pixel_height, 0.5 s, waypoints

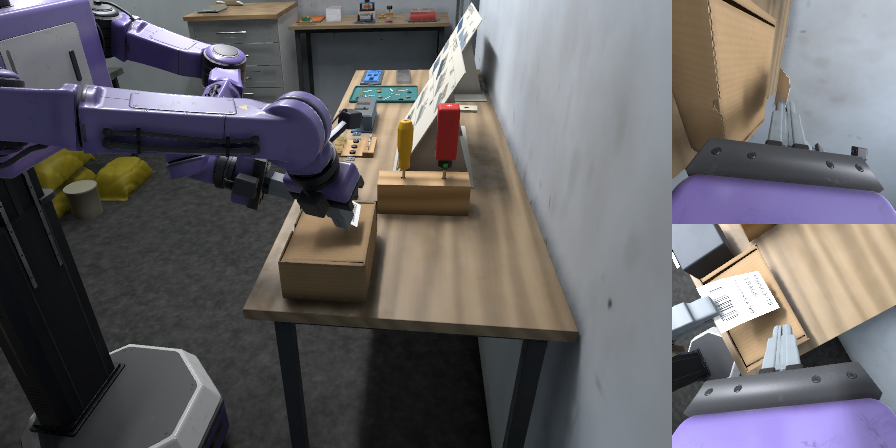R -6 379 667, 25 85 47, 88 0 -48, 1. L -69 386 766, 95 29 -13, 29 -96 -4, 0. Base. Camera 530, -2 51 86, 100 5 0

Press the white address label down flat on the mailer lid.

R340213144500497500505 L306205118499502497502 B500500500
